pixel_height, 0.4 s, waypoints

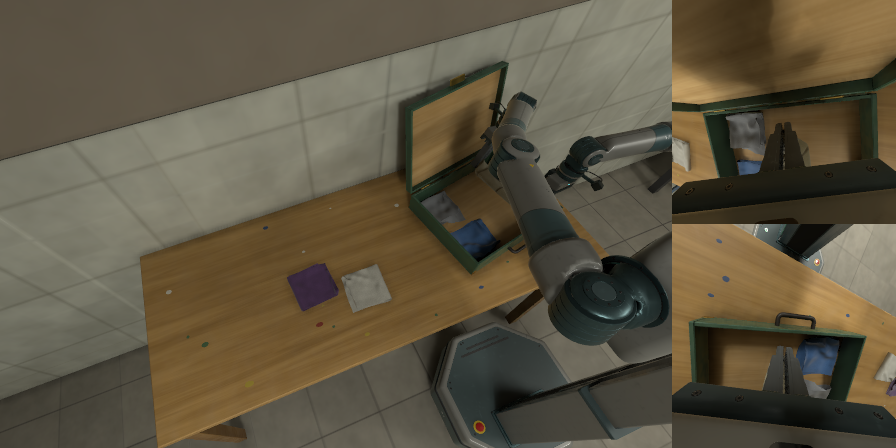R 635 1032 694, -26 95 -17, -81 -31 -50, 4. L 492 1031 923, -31 94 -9, 80 32 51, 4. Base. Camera 1168, -3 84 54, 100 4 0

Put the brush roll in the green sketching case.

R523222069500500500501 L470174068504501502501 B500500500
